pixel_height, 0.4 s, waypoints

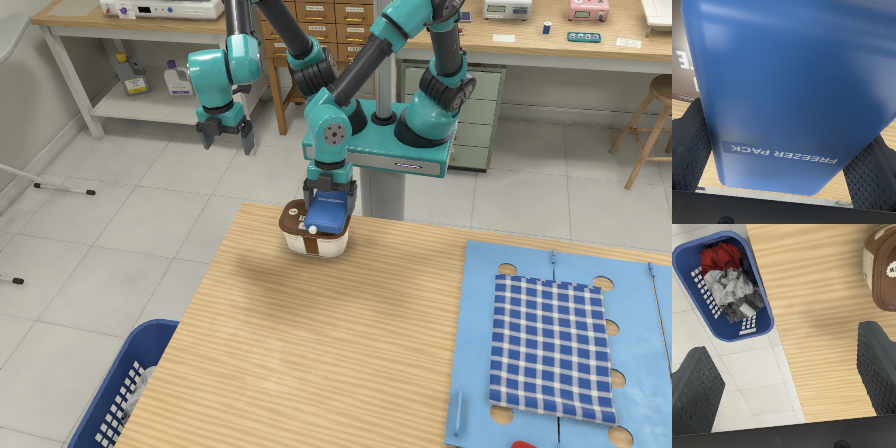R -308 749 1014, 0 100 0, 96 0 -29, 94. L -77 863 908, -7 96 -25, 97 0 -25, 90. Camera 1015, -5 71 70, 100 7 0

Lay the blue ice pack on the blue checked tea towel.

R228143266 L382227150499500499480
